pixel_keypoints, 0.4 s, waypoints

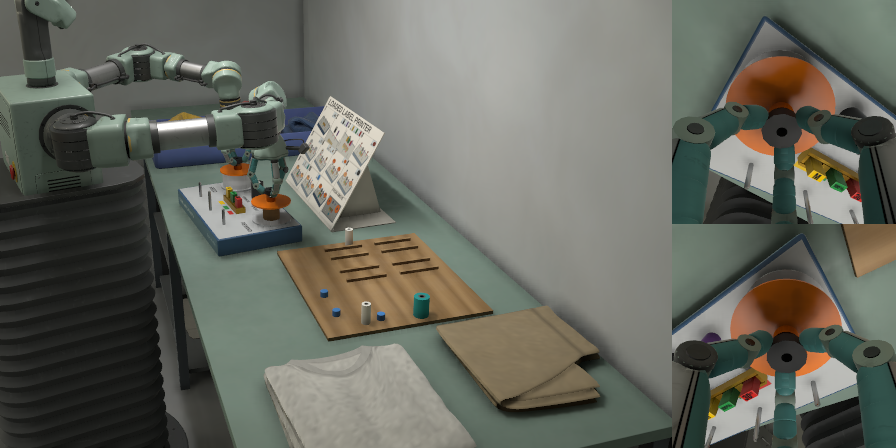R -169 -91 2051, 0 92 40, -63 31 -71, 26, tips 0 -18 146, 19 11 146, -18 12 146. L -284 -190 2278, 7 90 43, 100 -6 -4, 26, tips 0 19 146, 19 -12 146, -18 -10 146. Base. Camera 866, 0 -92 -40

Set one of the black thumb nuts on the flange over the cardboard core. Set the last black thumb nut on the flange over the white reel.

R433381500441448490429446510t500512494i482491491m514489492 L397341505403403495400399506t500487494i483511490m518509490 B500500500
